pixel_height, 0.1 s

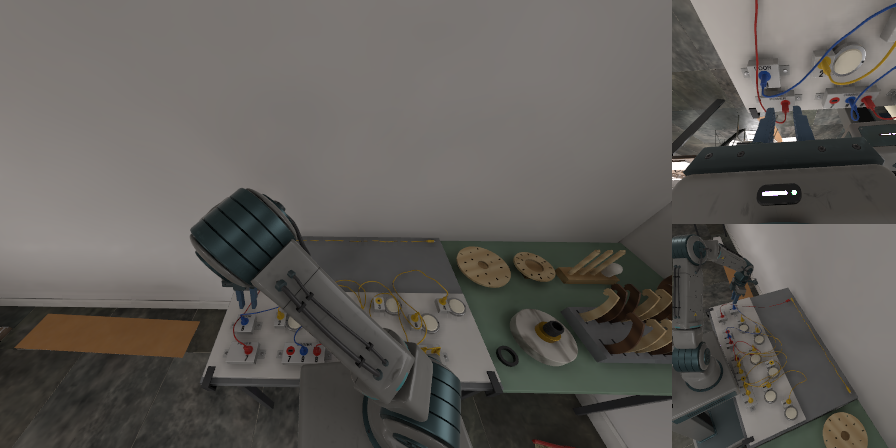R -262 636 318, -2 91 -42, 100 2 0, 25. Base. Camera 784, 0 69 72, 100 0 0

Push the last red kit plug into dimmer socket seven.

R250288157519499501500 B500500500
